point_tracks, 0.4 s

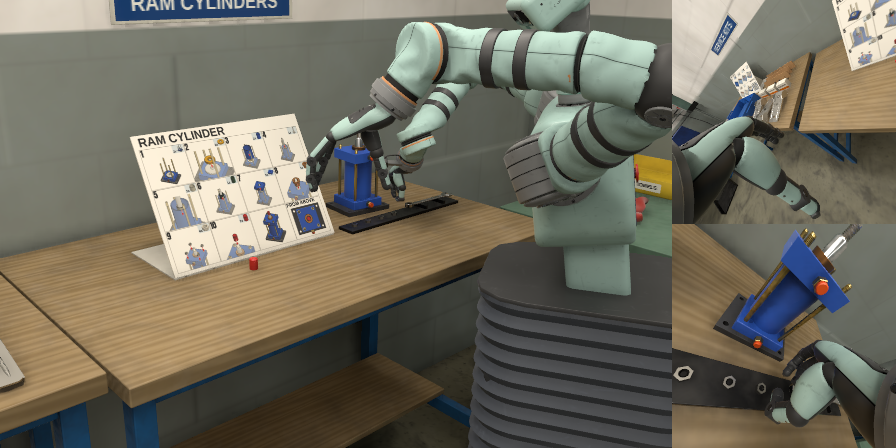R 152 -60 1783, -1 94 33, -20 -33 92, 11, tips 14 22 91, 14 56 92, 5 36 63. L 20 -57 977, -1 94 33, 100 1 1, 81, tips 13 10 103, 18 -89 104, 3 -90 105. Base. Camera 576, 1 -94 -33
0: (397.4, 152.3, 1.743)
1: (397.3, 200.8, 1.769)
2: (393.9, 197.2, 1.798)
3: (0.014, 0.022, 0.091)
4: (0.014, 0.056, 0.092)
5: (0.005, 0.036, 0.063)
10: (351.2, 93.9, 0.937)
11: (386.0, 181.9, 0.977)
12: (312.8, 181.0, 0.976)
13: (0.013, 0.010, 0.103)
14: (0.018, -0.089, 0.104)
15: (0.003, -0.090, 0.105)
base: (0.000, 0.000, 0.000)

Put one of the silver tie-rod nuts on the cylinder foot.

0: (396.9, 156.2, 1.747)
1: (396.9, 204.6, 1.772)
2: (393.2, 200.9, 1.801)
3: (0.014, 0.023, 0.090)
5: (0.006, 0.037, 0.062)
10: (351.3, 93.8, 0.937)
11: (386.1, 181.8, 0.977)
12: (313.0, 181.0, 0.976)
